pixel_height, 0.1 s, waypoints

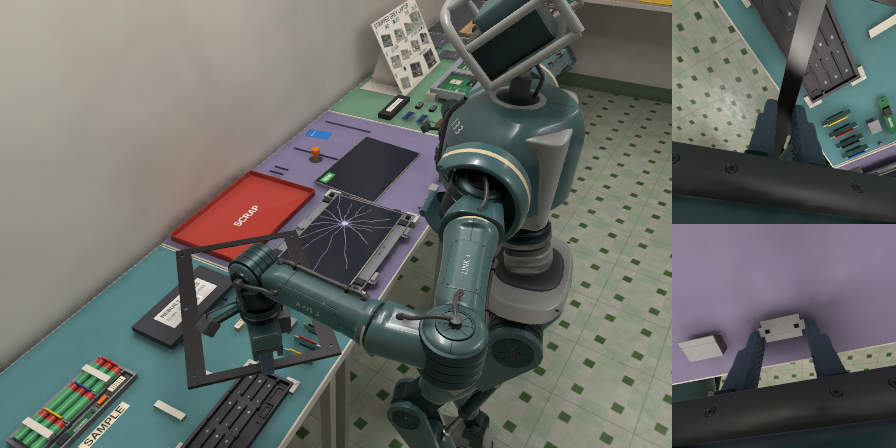R 330 922 1479, 1 100 1, 47 -1 88, 43. L -122 757 622, 0 100 0, -27 0 96, 16. Base. Camera 937, 0 60 80, 100 1 0

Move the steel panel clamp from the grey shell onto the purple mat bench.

R444173017499500501517 L265361181500501500484 B500500500
